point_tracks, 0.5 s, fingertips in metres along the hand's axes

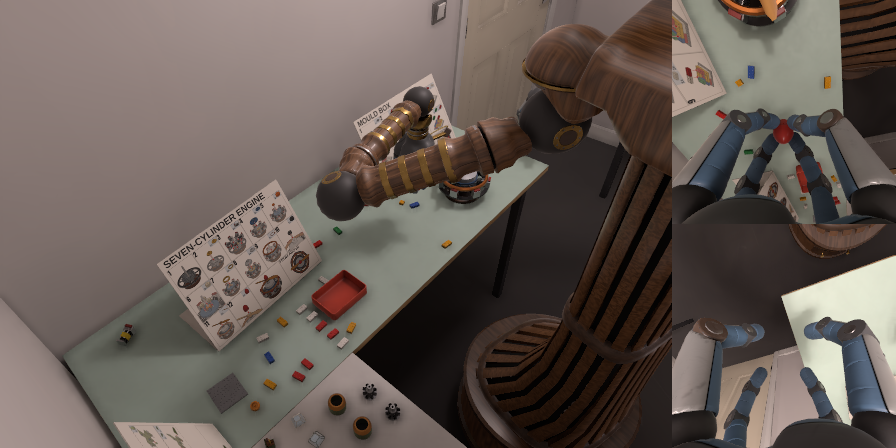R 739 -347 1757, 9 71 70, -94 -16 29, 83, tips 0 -51 178, 52 0 179, 0 51 178, -52 0 179. L 246 -123 1499, 9 72 69, 96 12 -25, 23, tips 0 20 178, 22 0 178, 0 -23 177, -21 0 178. Base. Camera 1965, -9 -71 -70
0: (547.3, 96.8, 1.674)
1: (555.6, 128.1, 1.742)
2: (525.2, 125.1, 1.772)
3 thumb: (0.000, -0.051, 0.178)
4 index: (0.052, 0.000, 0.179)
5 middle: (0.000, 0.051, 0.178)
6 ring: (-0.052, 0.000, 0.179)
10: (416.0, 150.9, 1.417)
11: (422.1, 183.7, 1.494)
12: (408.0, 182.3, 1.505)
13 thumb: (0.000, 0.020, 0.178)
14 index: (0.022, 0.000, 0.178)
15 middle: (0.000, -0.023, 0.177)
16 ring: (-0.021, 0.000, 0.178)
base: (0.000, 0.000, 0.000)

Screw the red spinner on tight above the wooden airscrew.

0: (547.4, 96.8, 1.674)
1: (555.7, 128.1, 1.742)
2: (525.3, 125.0, 1.772)
5 middle: (0.000, 0.050, 0.178)
10: (448.3, 123.7, 1.463)
11: (450.1, 156.7, 1.542)
12: (441.0, 155.6, 1.550)
13 thumb: (0.000, 0.007, 0.170)
14 index: (0.000, -0.002, 0.166)
15 middle: (-0.002, -0.004, 0.167)
16 ring: (0.001, 0.002, 0.166)
